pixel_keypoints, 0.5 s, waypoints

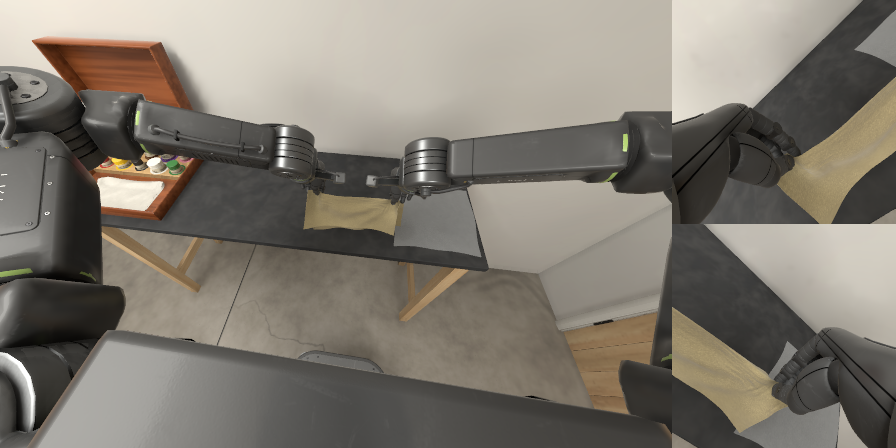R 137 -57 540, -1 61 79, 13 -78 61, 0, tips 12 37 102, 14 48 105, 3 48 105, -11 41 102, -23 42 92. L -47 -78 554, -1 61 79, -13 78 -61, 0, tips 13 -41 101, 22 -46 105, 4 -51 105, -11 -44 102, -23 -44 92. Base. Head 8 55. Camera 1425, 0 -57 -82

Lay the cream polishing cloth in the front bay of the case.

R569406477557473480557464481t504523488i503482492m501493497l500501500 L476393478479461480480453481t503483490i494515493m500506497r500499500l500500500 B500499500 E498497
